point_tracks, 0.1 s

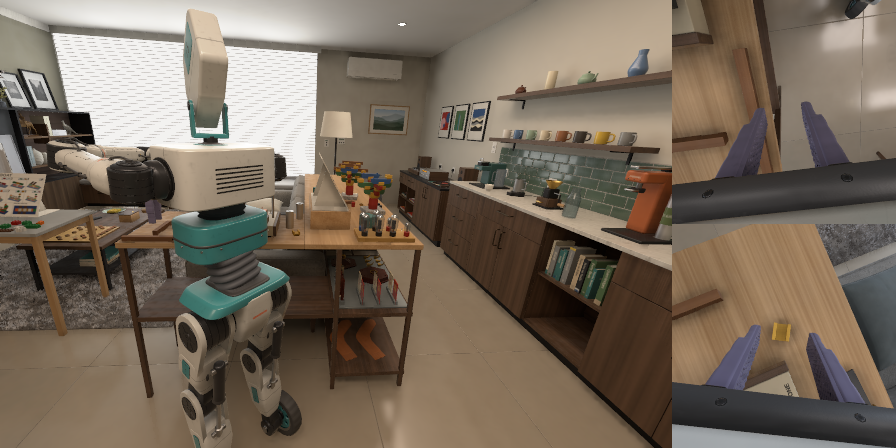R -720 -166 1563, -40 81 43, 42 -26 87, 58. L -747 -22 1228, -4 95 30, 11 30 -95, 44. Base. Camera 517, 5 -95 -31
0: (203.0, 171.4, 1.511)
1: (191.9, 192.7, 1.529)
2: (204.2, 190.2, 1.598)
10: (150.2, 189.0, 1.193)
11: (150.7, 219.9, 1.198)
12: (157.9, 215.5, 1.259)
base: (0.000, 0.000, 0.000)

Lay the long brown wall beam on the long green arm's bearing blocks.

0: (201.7, 179.7, 1.530)
1: (190.8, 200.6, 1.548)
2: (202.8, 197.7, 1.617)
10: (154.6, 193.1, 1.231)
11: (155.0, 223.0, 1.238)
12: (161.8, 218.4, 1.299)
